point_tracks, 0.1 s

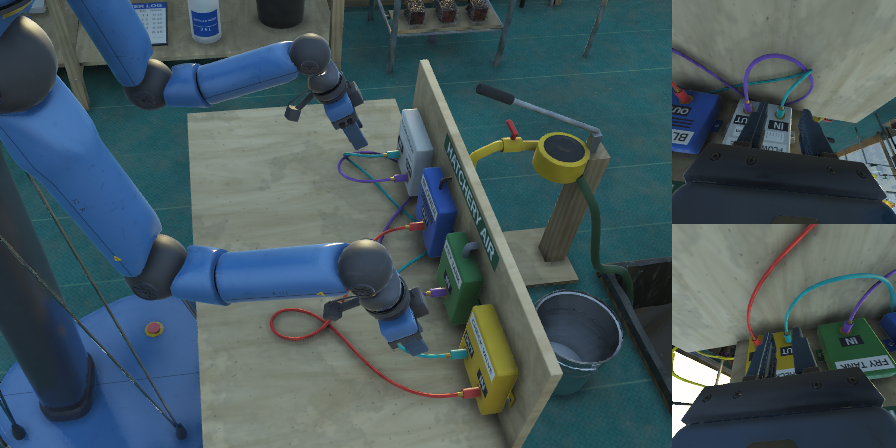R 126 182 1112, 39 55 74, -17 -75 65, 25. L 43 -185 1433, 40 55 73, -17 -74 65, 45. Base. Camera 1864, 5 -66 -75
0: (389.3, 302.0, 1.023)
1: (417.5, 349.8, 1.097)
2: (410.7, 325.5, 1.126)
10: (332.2, 92.6, 1.345)
11: (353.0, 122.4, 1.454)
12: (359.0, 143.3, 1.412)
base: (0.000, 0.000, 0.000)

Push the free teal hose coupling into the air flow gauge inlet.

done
